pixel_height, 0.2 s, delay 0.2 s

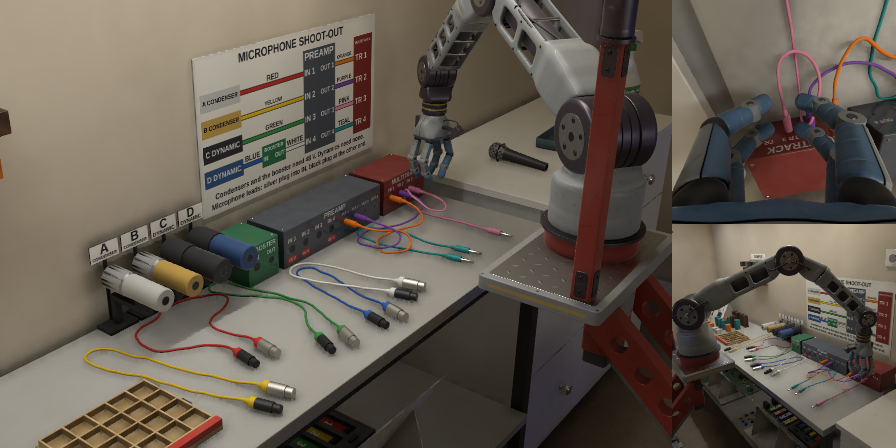R 230 769 2021, -3 100 -5, -74 -6 -67, 24, tips 19 -20 147, 18 20 146, -18 20 146, -18 -20 147. Base. Camera 866, 0 41 91, 100 0 0

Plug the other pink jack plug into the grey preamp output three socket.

R445176098501595498501t500500500i500500500m500501500r500500500
